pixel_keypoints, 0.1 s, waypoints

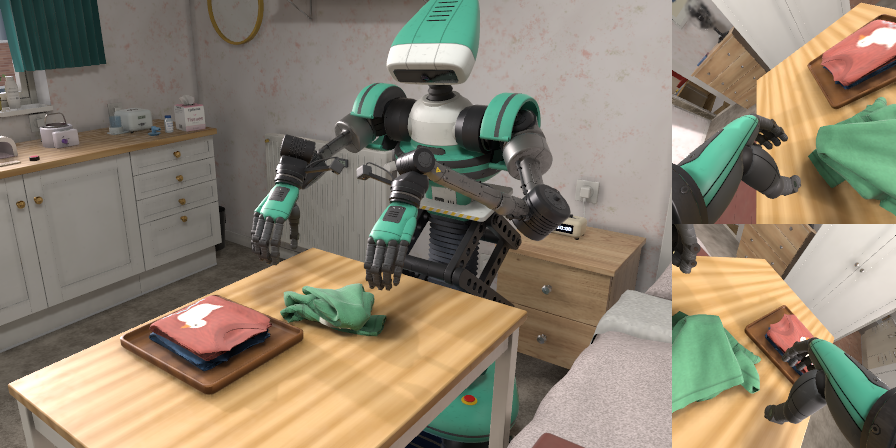R -110 56 1288, 1 94 33, -42 31 -86, 73, tips 15 3 125, 21 91 125, 4 91 125, -12 91 122, -27 93 108. L 91 96 1160, 1 94 34, 49 -30 82, 56, tips 15 -11 124, 21 -83 126, 4 -82 125, -12 -84 122, -28 -85 109. Base. Camera 604, -2 -94 -33

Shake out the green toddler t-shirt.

R445463501457533499437555503t500500499i500500500m500500500r500500500l500500500 L547491504555567506537591502t500500500i500500500m500501500r500500500
